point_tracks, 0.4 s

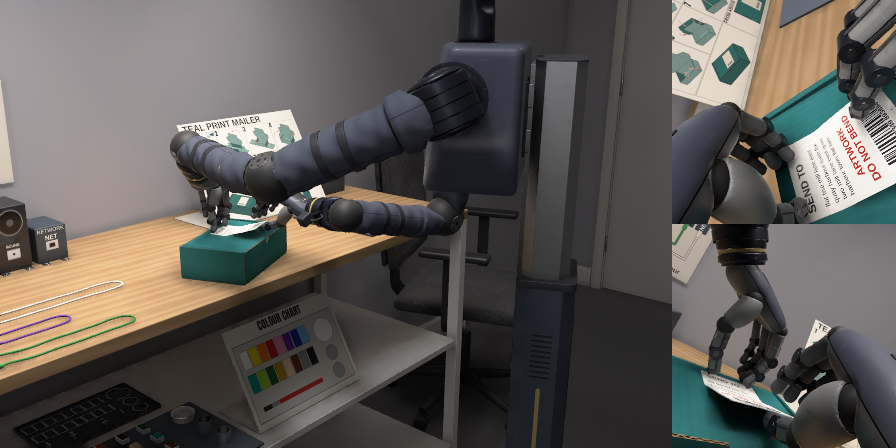R -171 -10 1670, -69 49 53, -47 -86 19, 16, tips 15 30 124, 20 62 126, 4 61 125, -12 62 122, -28 63 110. L -270 -1 1694, 1 96 28, -23 28 -93, 35, tips 15 -21 124, 21 -71 125, 4 -71 125, -13 -73 122, -27 -75 109. Base. Camera 1418, -1 -96 -28
0: (294.4, 191.2, 1.606)
1: (263.1, 225.5, 1.666)
2: (255.9, 211.7, 1.673)
3: (0.015, 0.030, 0.124)
4: (0.020, 0.062, 0.126)
5: (0.004, 0.061, 0.125)
6: (-0.012, 0.062, 0.122)
7: (-0.028, 0.063, 0.110)
10: (214.6, 171.3, 1.660)
11: (212.8, 225.8, 1.669)
12: (221.9, 219.3, 1.720)
13: (0.015, -0.021, 0.124)
14: (0.021, -0.071, 0.125)
15: (0.004, -0.071, 0.125)
16: (-0.013, -0.073, 0.122)
17: (-0.027, -0.075, 0.109)
base: (0.000, 0.000, 0.000)

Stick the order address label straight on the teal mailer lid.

0: (293.5, 191.7, 1.607)
1: (262.3, 226.0, 1.667)
2: (255.1, 212.3, 1.674)
3: (0.015, 0.031, 0.124)
4: (0.020, 0.061, 0.126)
5: (0.004, 0.061, 0.126)
7: (-0.028, 0.064, 0.109)
10: (215.0, 171.6, 1.659)
11: (213.1, 226.3, 1.665)
12: (222.6, 219.7, 1.718)
13: (0.016, -0.021, 0.125)
14: (0.021, -0.073, 0.125)
15: (0.004, -0.073, 0.125)
